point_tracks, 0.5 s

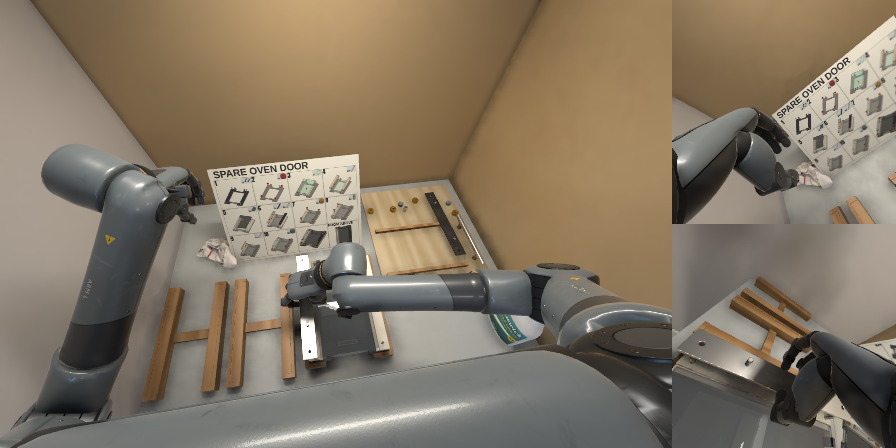R -79 204 665, 0 58 81, -100 -2 2, 16, tips 17 23 109, 26 66 109, 6 45 64, -14 42 57. L -303 -33 543, 0 57 82, 14 81 -56, 35, tips 17 -21 123, 26 -72 125, 6 -73 125, -13 -40 66. Base. Camera 720, 0 -57 -82
0: (299.1, 283.2, 0.567)
1: (311.4, 301.5, 0.664)
2: (297.6, 301.1, 0.665)
3: (0.017, 0.023, 0.109)
4: (0.026, 0.066, 0.109)
5: (0.006, 0.045, 0.064)
6: (-0.014, 0.042, 0.057)
10: (160.8, 164.6, 0.444)
11: (190.0, 217.8, 0.527)
12: (194.6, 197.6, 0.558)
13: (0.017, -0.021, 0.123)
14: (0.026, -0.072, 0.125)
15: (0.006, -0.073, 0.125)
16: (-0.013, -0.040, 0.066)
base: (0.000, 0.000, 0.000)

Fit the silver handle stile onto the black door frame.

0: (302.3, 283.5, 0.573)
1: (312.4, 302.4, 0.668)
2: (304.3, 302.2, 0.669)
3: (0.018, 0.029, 0.106)
4: (0.026, 0.059, 0.106)
6: (-0.013, 0.042, 0.057)
10: (160.8, 164.6, 0.444)
11: (190.0, 217.8, 0.527)
12: (194.6, 197.7, 0.558)
14: (0.026, -0.073, 0.124)
15: (0.006, -0.073, 0.124)
